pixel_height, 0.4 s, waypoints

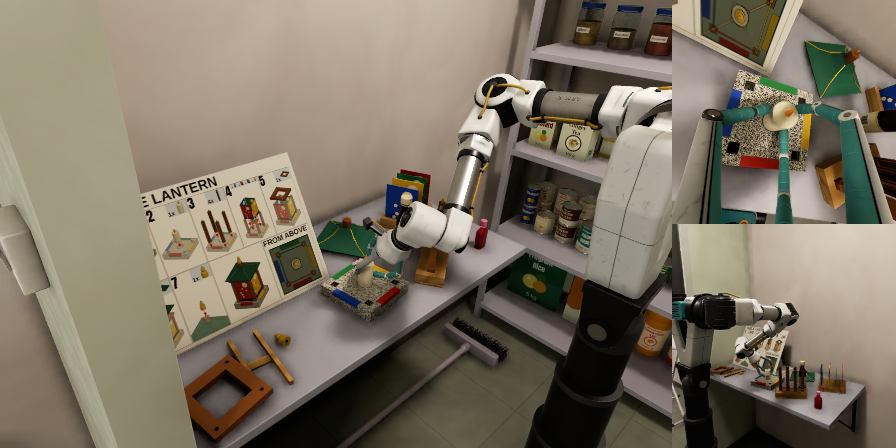R 87 725 1019, -32 77 55, 83 -4 55, 39, tips 0 -27 200, 21 11 199, -22 13 199. Base. Camera 808, 0 50 86, 100 -1 0

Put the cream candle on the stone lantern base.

R367269076500500500485t500513497i493490497m508489497 B500500500
